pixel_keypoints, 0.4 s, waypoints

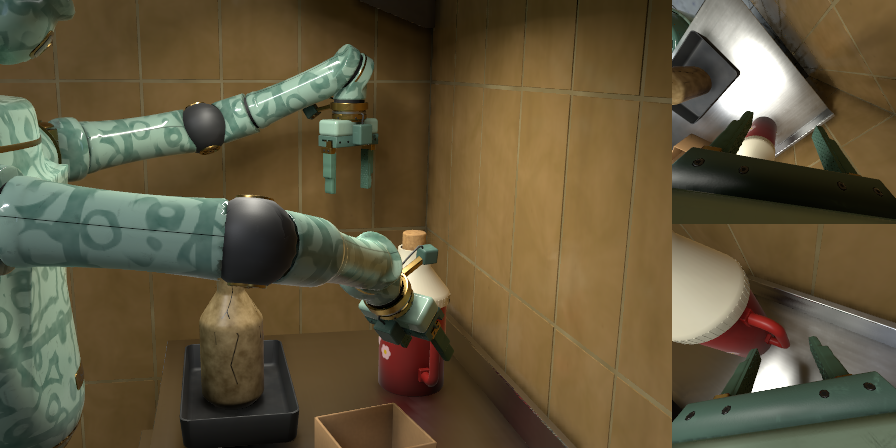R 136 185 1120, 45 62 65, 74 15 -65, 68. L 24 -74 1364, 0 98 21, 72 -14 68, 83. Base. Camera 534, 1 -98 -21

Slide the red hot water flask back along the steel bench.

R542560463547620471603643461 L512343500 B500500500
